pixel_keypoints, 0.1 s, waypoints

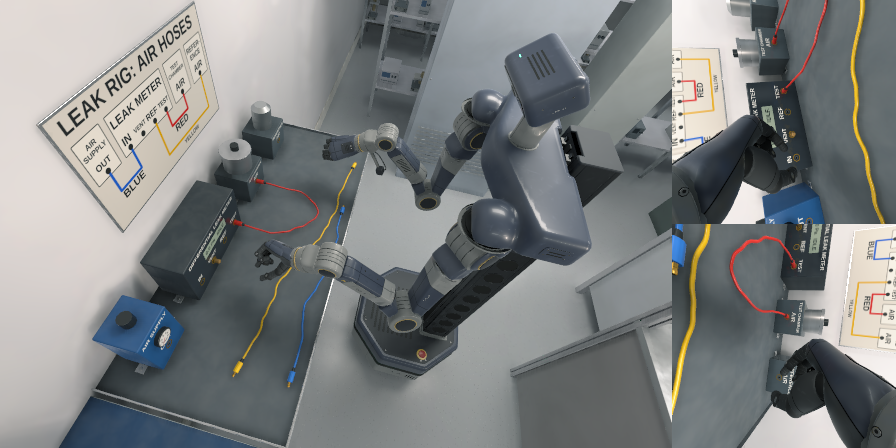R -20 -255 1188, -41 -17 89, -87 35 -34, 14, tips 15 26 124, 15 67 125, 7 43 74, -10 40 66, -22 39 59. L -203 126 898, -74 60 30, 41 76 -50, 14, tips 15 -26 124, 15 -67 125, 7 -43 74, -10 -40 66, -21 -39 60. Base. Camera 943, 9 -58 -81

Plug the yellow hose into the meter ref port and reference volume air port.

R509390504506389508494390509t500500500i500500500m500500500r500500500l500500500 L449547473422599467417587461t500500499i500500501m499500500r500500500l500500499 B500500500
